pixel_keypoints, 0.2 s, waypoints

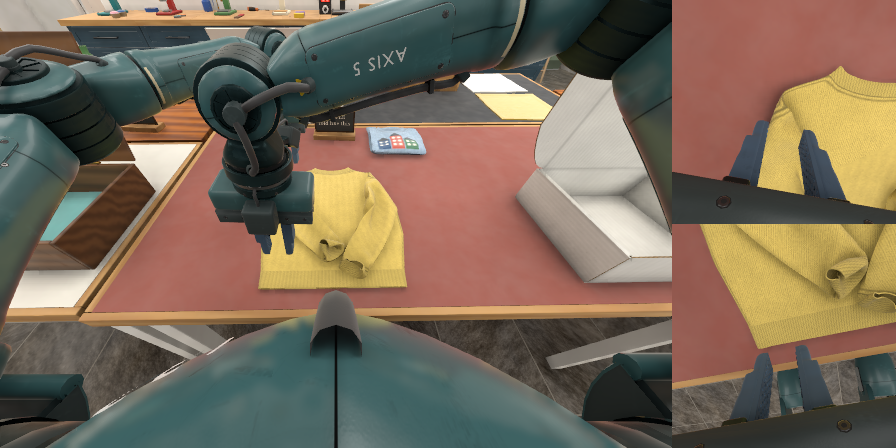R -88 32 341, -5 67 74, 100 3 5, 23. L -118 -164 546, 0 66 75, 100 7 -6, 30. Base. Head 0 49. Camera 381, 0 -66 -75

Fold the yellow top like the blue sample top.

R408453554415539543443538542
